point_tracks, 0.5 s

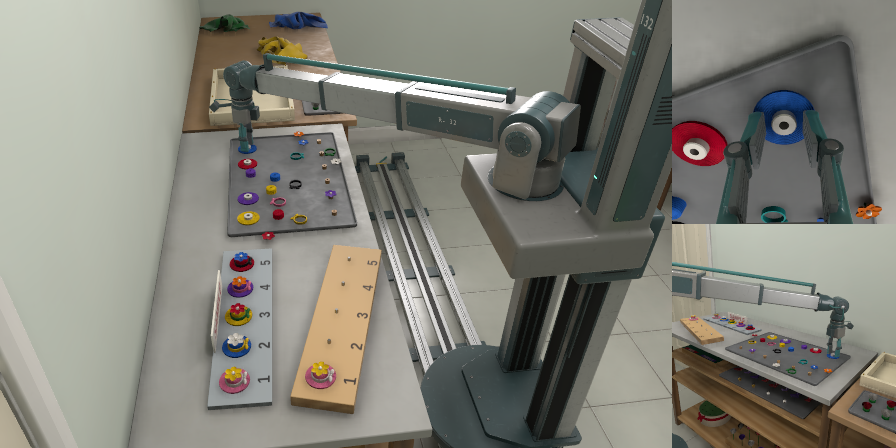R -282 -254 1888, 1 80 59, 18 -59 79, 35. Base. Camera 944, 0 -80 -59
0: (242.1, 107.7, 1.816)
1: (243.3, 146.8, 1.866)
2: (248.4, 138.5, 1.909)
base: (0.000, 0.000, 0.000)

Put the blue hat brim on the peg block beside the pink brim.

0: (242.1, 107.7, 1.816)
1: (244.9, 144.1, 1.880)
2: (246.8, 141.1, 1.896)
